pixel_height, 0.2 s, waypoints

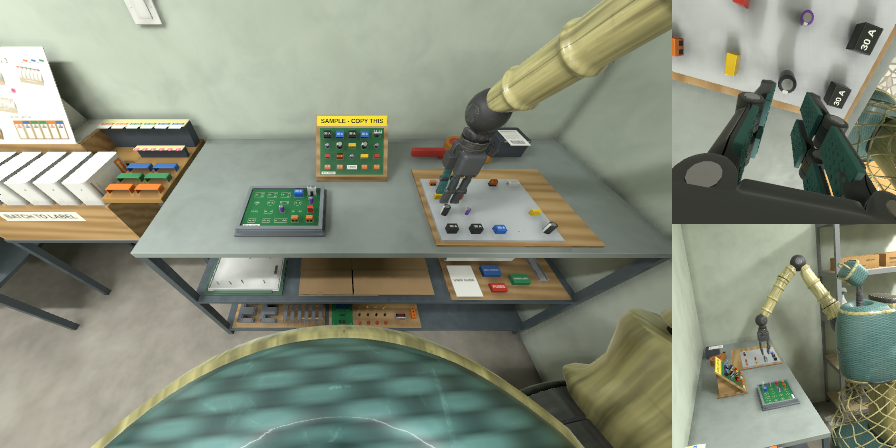R 322 451 503, 0 100 0, -1 0 -100, 28. Base. Camera 554, 0 76 65, 100 0 0

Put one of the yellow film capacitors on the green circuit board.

R467192105500500499500 B500500500
